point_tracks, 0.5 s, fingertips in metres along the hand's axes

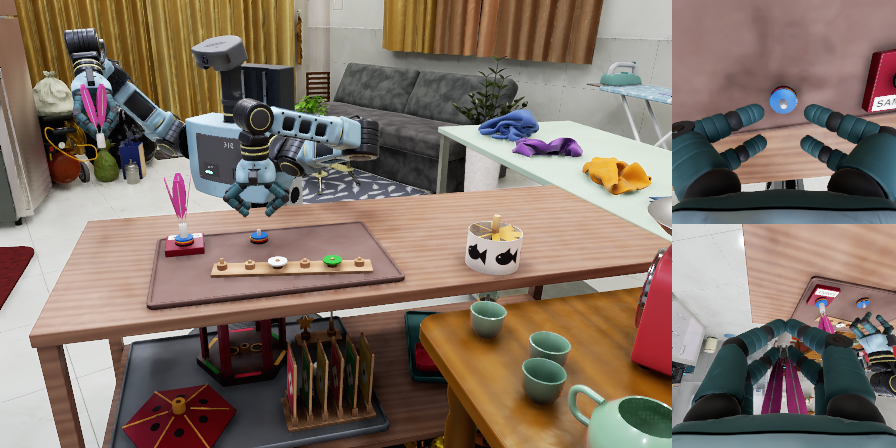R -523 -206 1174, 26 94 -22, 90 -16 41, 0, tips 19 -5 130, 19 8 130, -19 10 132, -19 -11 132. L -172 -16 1174, -1 93 37, -100 1 -7, 34, tips 19 25 109, 19 -25 109, -19 -25 110, -19 25 109. Base. Camera 1332, 0 -93 -37
0: (89.4, 81.9, 1.200)
1: (93.3, 130.2, 1.170)
2: (103.1, 129.4, 1.178)
3 thumb: (0.019, -0.005, 0.130)
4 index: (0.019, 0.008, 0.130)
5 middle: (-0.019, 0.010, 0.132)
6 ring: (-0.019, -0.011, 0.132)
10: (254.5, 162.8, 1.129)
11: (244.6, 215.7, 1.172)
12: (269.3, 215.4, 1.175)
13 thumb: (0.019, 0.025, 0.109)
14 index: (0.019, -0.025, 0.109)
15 middle: (-0.019, -0.025, 0.110)
16 ring: (-0.019, 0.025, 0.109)
base: (0.000, 0.000, 0.000)

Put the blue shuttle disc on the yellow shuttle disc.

0: (89.4, 81.9, 1.200)
1: (93.4, 130.2, 1.170)
2: (103.2, 129.4, 1.178)
3 thumb: (0.019, -0.002, 0.129)
4 index: (0.019, 0.005, 0.129)
5 middle: (-0.019, 0.002, 0.129)
6 ring: (-0.019, -0.002, 0.129)
10: (254.3, 158.4, 1.124)
11: (244.5, 211.6, 1.168)
12: (269.2, 211.2, 1.171)
13 thumb: (0.019, 0.026, 0.109)
15 middle: (-0.019, -0.026, 0.110)
16 ring: (-0.019, 0.026, 0.109)
